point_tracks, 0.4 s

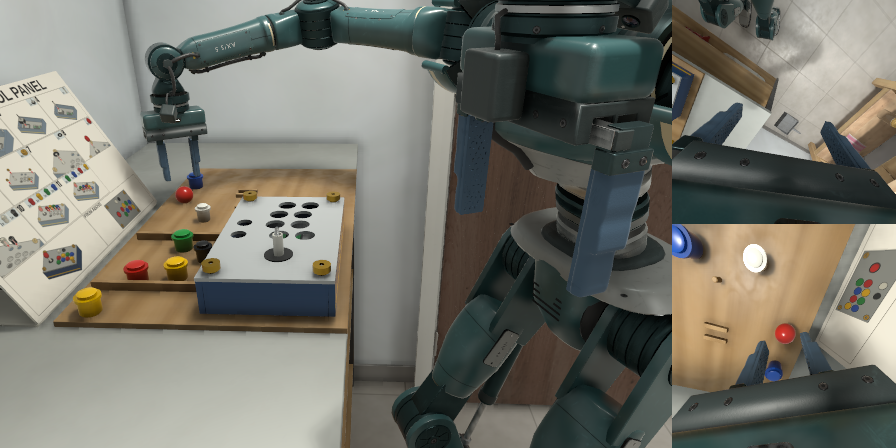R -303 -103 1008, 2 91 42, -89 21 -40, 45. L 121 3 335, 1 91 42, 32 39 -86, 110. Base. Camera 401, -1 -91 -42
0: (171.1, 109.7, 0.957)
1: (197.3, 168.1, 1.021)
2: (163.5, 173.6, 0.994)
10: (549.8, 32.8, 0.285)
11: (595.3, 275.9, 0.280)
12: (465.7, 193.6, 0.391)
base: (0.000, 0.000, 0.000)

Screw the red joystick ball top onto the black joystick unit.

0: (170.2, 109.9, 0.960)
1: (196.2, 168.0, 1.024)
2: (162.7, 173.7, 0.997)
